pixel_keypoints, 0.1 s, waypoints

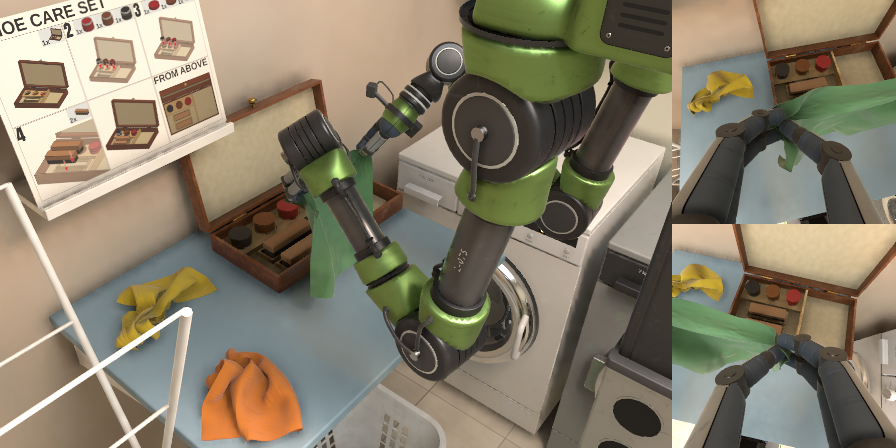R 60 -152 1316, -52 46 72, 41 -61 68, 0, tips 0 -4 145, 12 1 146, -12 3 148. L -66 -62 1197, -39 36 85, 84 -25 49, 0, tips 0 3 145, 12 -7 147, -12 -8 146. Base. Camera 1815, -1 -81 -59

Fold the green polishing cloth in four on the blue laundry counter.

R560341508524397506528386509t500530479i500478487m500473484 L484406507466448506457451506t500470480i500527485m500522488 B500500500
